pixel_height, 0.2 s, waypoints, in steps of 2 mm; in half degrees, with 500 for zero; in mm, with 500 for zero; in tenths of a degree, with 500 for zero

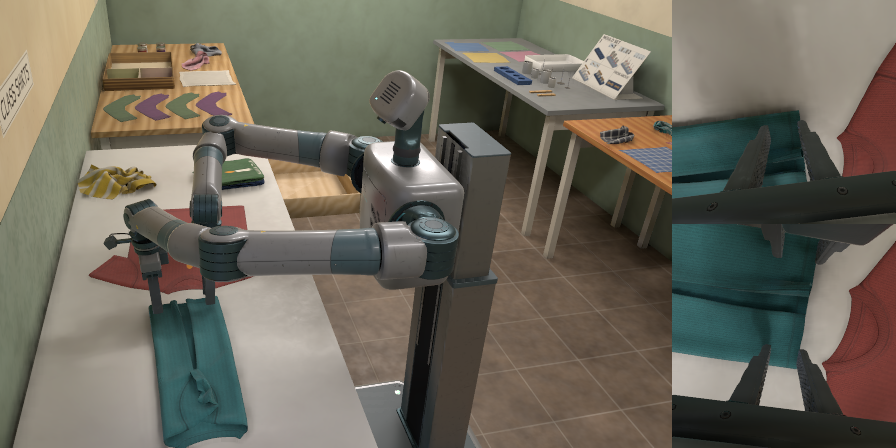R -299 989 1365, -3 100 -1, -33 0 95, 37. L -426 990 1321, 3 100 1, -33 1 94, 40. Base. Camera 1805, 2 49 87, 100 -4 0

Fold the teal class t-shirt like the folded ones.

R208299401500500499500 L157307401500500502500 B500500500
